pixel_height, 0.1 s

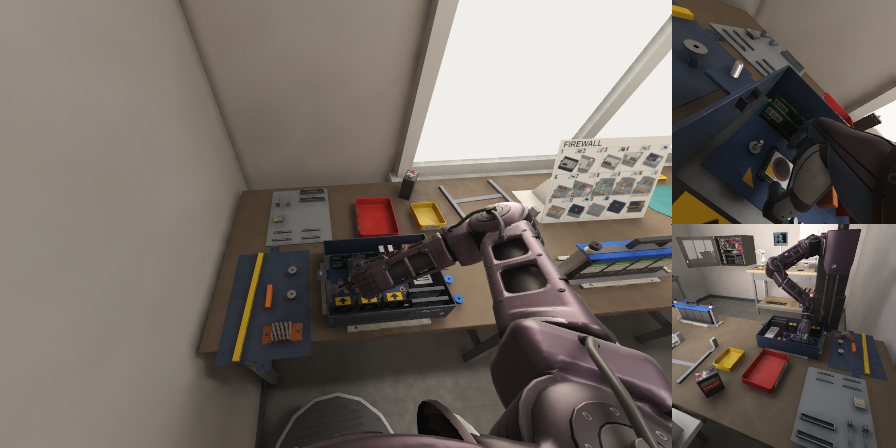R 52 638 344, 0 100 0, -9 0 100, 29, tips 13 10 91, 13 68 91, 5 37 62, -8 34 56, -18 33 50. Base. Head -12 48. Camera 662, 0 74 67, 100 0 0

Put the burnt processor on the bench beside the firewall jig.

R352281017501501500499t500500500i500500500m500500500r500500500l500500499 B500500500
